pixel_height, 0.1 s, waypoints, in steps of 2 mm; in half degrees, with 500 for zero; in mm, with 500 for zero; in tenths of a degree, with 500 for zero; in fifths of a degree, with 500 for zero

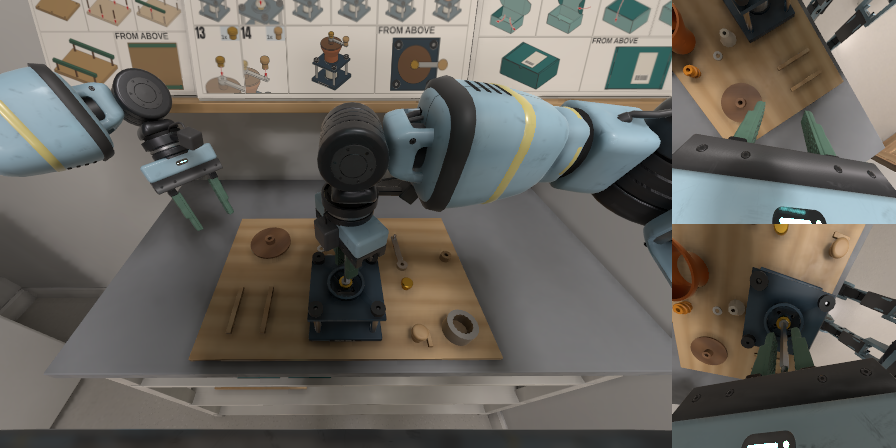R 17 331 229, 0 100 -1, 51 -1 -86, 22. L -237 319 334, 31 90 -31, -70 0 -71, 52. Base. Head 0 46. Camera 1349, 0 72 70, 100 0 0

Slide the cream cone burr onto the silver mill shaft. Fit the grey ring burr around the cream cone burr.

R357256513501501500500 L225219510500502500500 B500500500 E500499
